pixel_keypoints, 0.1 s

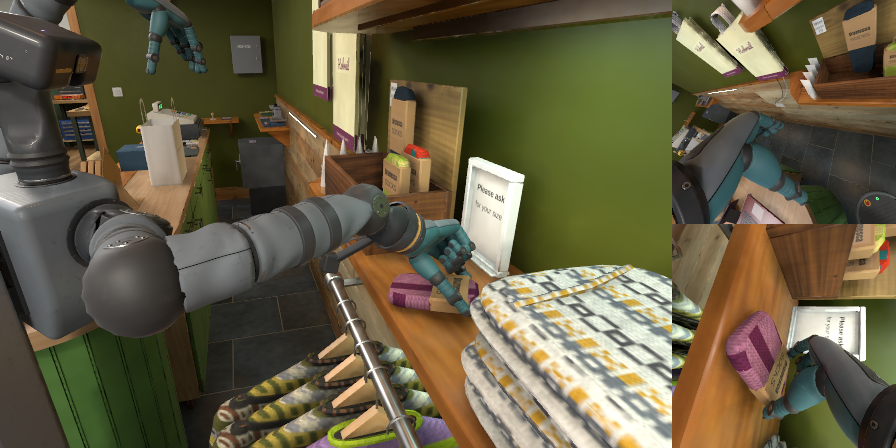R 189 95 588, 68 73 6, 32 -37 87, 54, tips 15 -2 126, 15 90 126, 6 44 65, -10 41 58, -21 40 52. L -307 -305 769, 1 92 38, -52 33 -79, 96, tips 15 12 123, 21 -106 124, 4 -106 125, -13 -107 122, -28 -104 102. Camera 348, -1 -92 -38

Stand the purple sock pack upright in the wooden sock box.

R571478478625583489626553470t499503500i500497500m500500499r500501499l500500500 L332160500
